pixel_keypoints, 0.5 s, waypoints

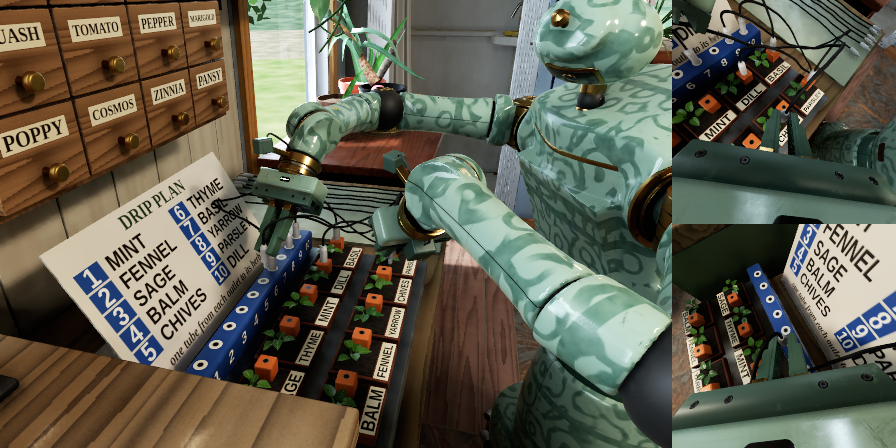R -107 36 745, -34 92 -21, -86 -21 46, 12. L 89 36 737, -18 36 92, 96 -12 23, 12. Base. Camera 463, -1 -90 -44

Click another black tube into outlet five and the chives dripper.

R447453477424561480414556473 L573494553556532544544535548 B500500500
